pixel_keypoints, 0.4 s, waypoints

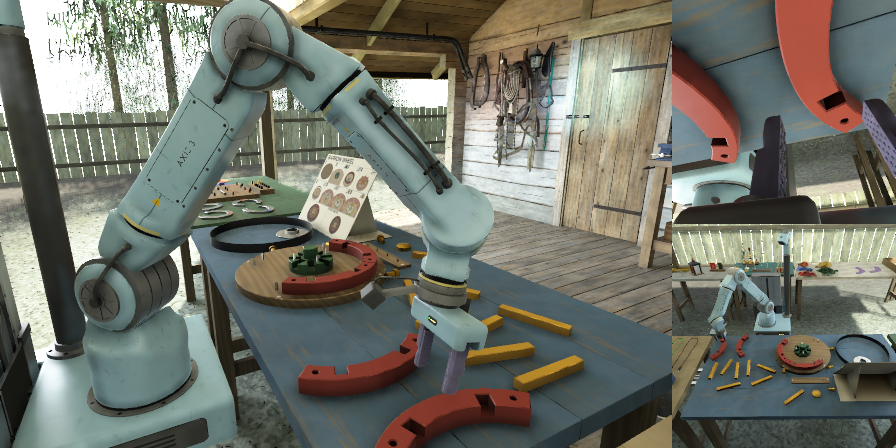R 121 186 558, -17 97 18, 37 23 -90, 52. Base. Camera 413, -3 -97 -25

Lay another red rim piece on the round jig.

R615622532583718528613763532 B500500500
